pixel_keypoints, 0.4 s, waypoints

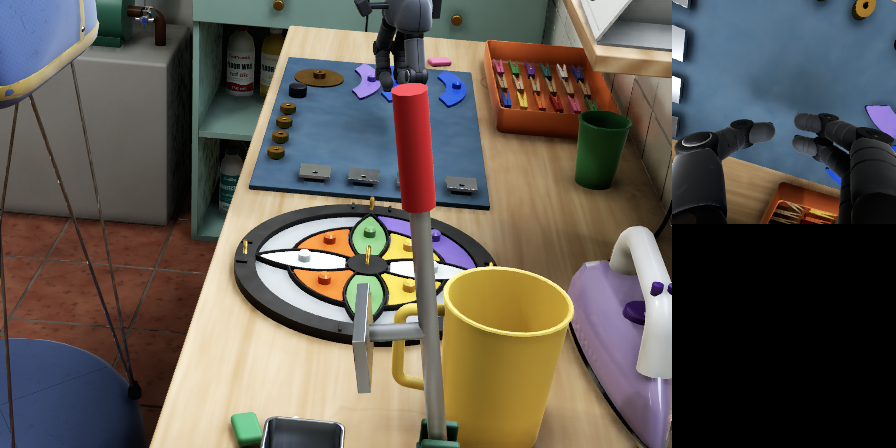R 100 -204 1727, -7 89 45, -24 -46 86, 20, tips 0 -22 158, 15 21 160, -15 21 160. Base. Camera 1522, 7 -89 -46

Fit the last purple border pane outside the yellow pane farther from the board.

R552158587546266586546255583t500500500i500501500m500500500 B500500500
